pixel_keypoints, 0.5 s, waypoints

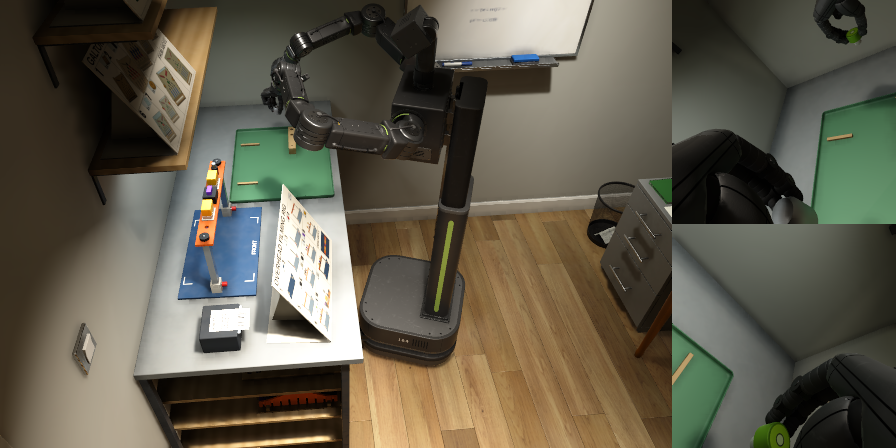R -214 -566 2178, 6 53 85, -98 -12 14, 17, tips 13 24 105, 20 53 106, 6 54 105, -8 36 47, -18 35 43. L -207 -399 1914, 2 72 69, 69 49 -53, 16, tips 12 -22 105, 20 -51 106, 5 -50 105, -8 -34 48, -18 -34 44. Base. Camera 1386, -2 -72 -69

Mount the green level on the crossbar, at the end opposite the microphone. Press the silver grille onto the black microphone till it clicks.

R441250500448286500443285499t501514496i499492498m500495498r500500500l500500500 L437281500442329502438326498t502486496i499508498m500505498r500500500l500500500 B491579655
